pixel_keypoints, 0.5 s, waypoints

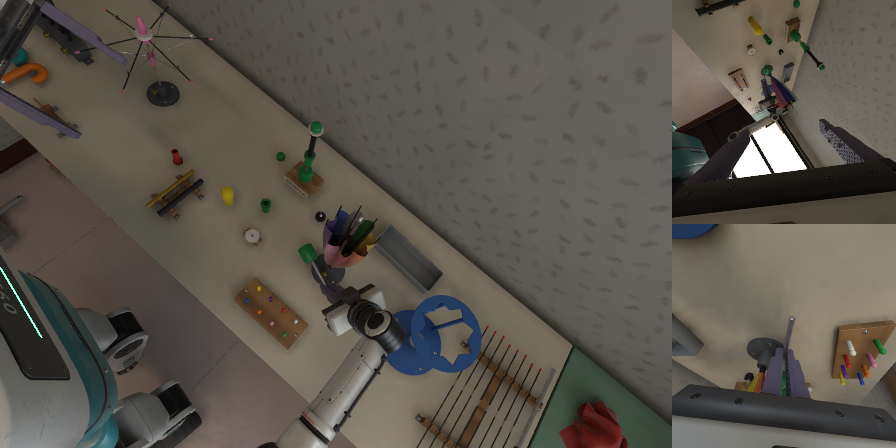R -21 160 919, -43 -16 89, -85 40 -34, 7. L -384 -205 587, 79 50 35, 53 -84 0, 128. Base. Camera 935, 19 -39 -90

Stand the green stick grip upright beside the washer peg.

R482619403479587423474595433
